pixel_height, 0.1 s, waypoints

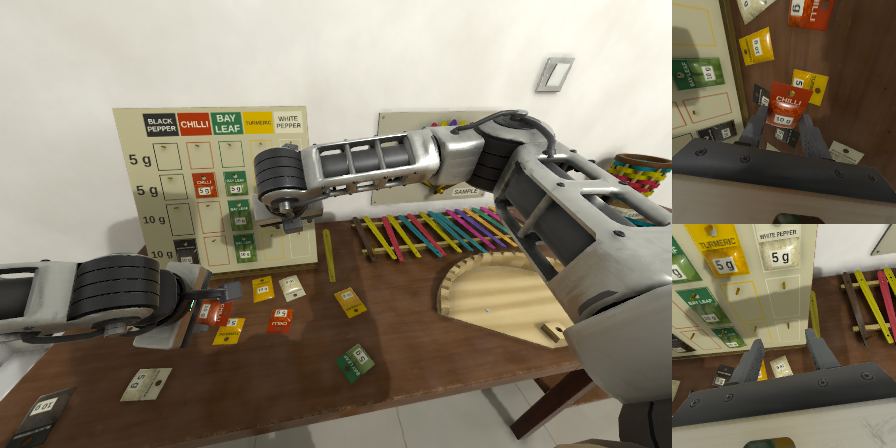R -92 249 414, -11 71 69, 97 -8 24, 58. L -241 354 265, -10 85 52, -8 51 -86, 45. Base. Camera 420, 0 53 85, 100 0 0

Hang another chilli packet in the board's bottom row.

R300228156488498495500 L205303068507478487497 B500500500
